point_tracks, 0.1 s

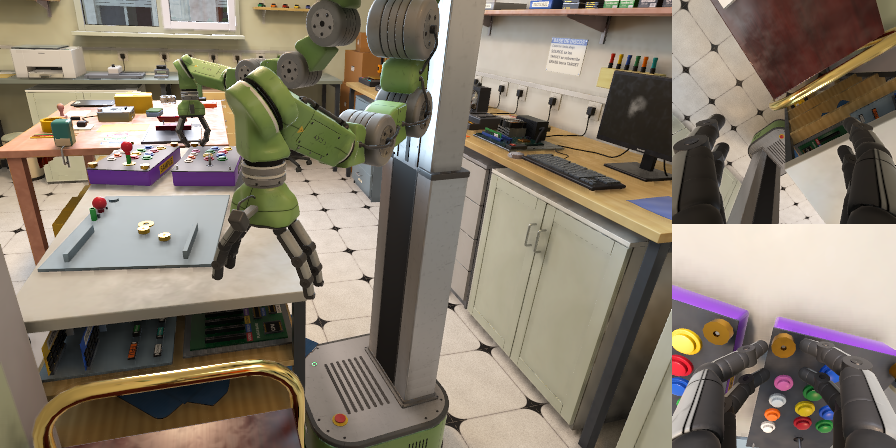R -507 -291 1632, 1 96 29, 94 -11 33, 34, tips 18 -25 146, 18 25 147, -18 25 146, -18 -25 146. L -103 77 686, -3 91 41, -95 -15 27, 126, tips 18 74 147, 18 -74 147, -18 -74 147, -18 74 147. Base. Camera 494, 3 -91 -41
0: (190.2, 107.2, 1.597)
1: (185.8, 142.2, 1.623)
2: (201.5, 141.3, 1.641)
3: (0.018, -0.025, 0.146)
4: (0.018, 0.025, 0.147)
5: (-0.018, 0.025, 0.146)
6: (-0.018, -0.025, 0.146)
10: (264.1, 200.0, 0.636)
11: (223.5, 265.6, 0.705)
12: (312.0, 283.5, 0.666)
13: (0.018, 0.074, 0.147)
14: (0.018, -0.074, 0.147)
15: (-0.018, -0.074, 0.147)
16: (-0.018, 0.074, 0.147)
base: (0.000, 0.000, 0.000)

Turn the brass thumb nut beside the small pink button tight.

0: (190.1, 107.1, 1.597)
1: (188.8, 142.5, 1.617)
2: (202.5, 140.2, 1.654)
3: (0.018, -0.025, 0.147)
4: (0.018, 0.025, 0.146)
5: (-0.018, 0.024, 0.146)
10: (264.0, 200.2, 0.636)
11: (223.5, 265.6, 0.705)
12: (311.9, 283.6, 0.666)
